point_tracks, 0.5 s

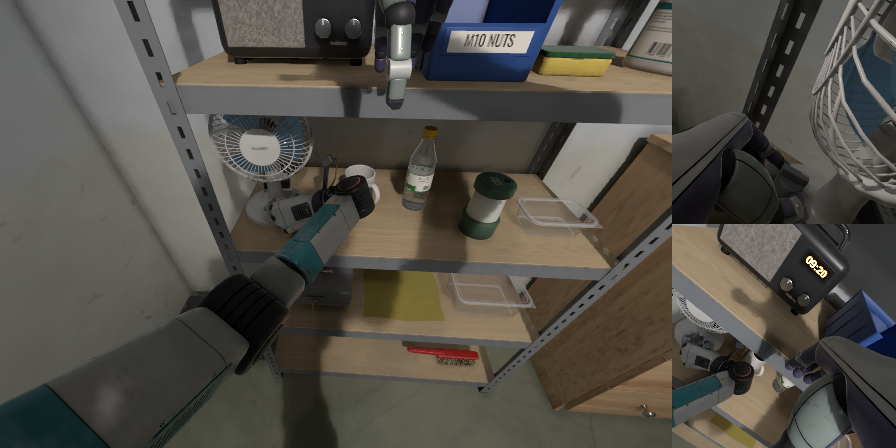R 54 -151 269, 0 75 66, 7 -66 75, 93, tips 15 -10 122, 21 103 119, 4 105 123, -13 105 119, -28 101 98. L -153 -45 659, -55 -10 83, 78 -41 47, 8, tips 15 -26 122, 16 -65 123, 7 -33 77, -8 -29 69, -17 -31 60. Camera 1248, 0 -75 -66
0: (411.3, -114.8, 0.189)
1: (394.4, 89.9, 0.226)
2: (384.5, 62.4, 0.311)
3: (0.015, -0.010, 0.122)
4: (0.021, 0.103, 0.119)
5: (0.004, 0.105, 0.123)
6: (-0.013, 0.105, 0.119)
7: (-0.028, 0.101, 0.098)
10: (293.6, 207.6, 0.559)
11: (278.2, 202.7, 0.665)
12: (268.0, 207.1, 0.652)
13: (0.015, -0.026, 0.122)
14: (0.016, -0.065, 0.123)
15: (0.007, -0.033, 0.077)
16: (-0.008, -0.029, 0.069)
17: (-0.017, -0.031, 0.060)

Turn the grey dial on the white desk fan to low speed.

0: (411.0, -115.0, 0.189)
1: (394.1, 89.9, 0.226)
2: (384.4, 62.4, 0.311)
10: (284.7, 210.6, 0.552)
11: (276.4, 203.8, 0.663)
12: (268.6, 206.1, 0.656)
13: (0.017, -0.043, 0.117)
14: (0.018, -0.048, 0.119)
15: (0.007, -0.032, 0.071)
16: (-0.008, -0.028, 0.064)
17: (-0.016, -0.031, 0.058)
